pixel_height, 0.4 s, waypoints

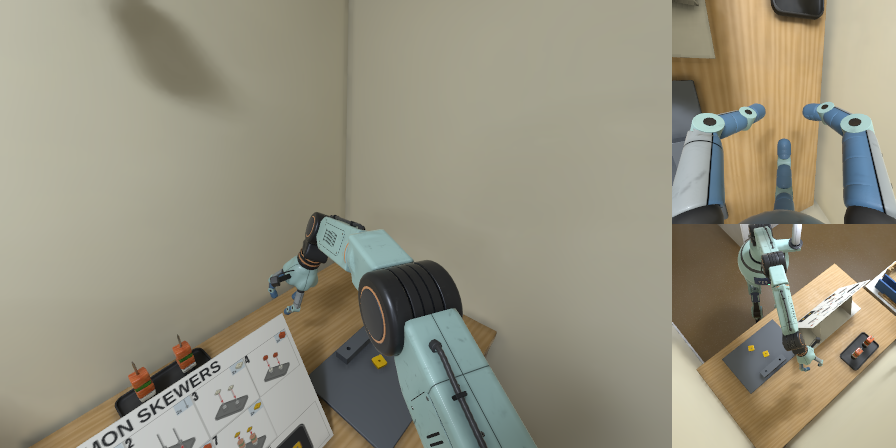R -134 568 641, -43 90 9, -25 -22 94, 50, tips 0 -33 146, 28 17 146, -28 17 146. Base. Camera 738, 0 47 88, 100 0 0

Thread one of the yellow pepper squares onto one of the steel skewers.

R336319128499476501499t500500500i500499500m500500500
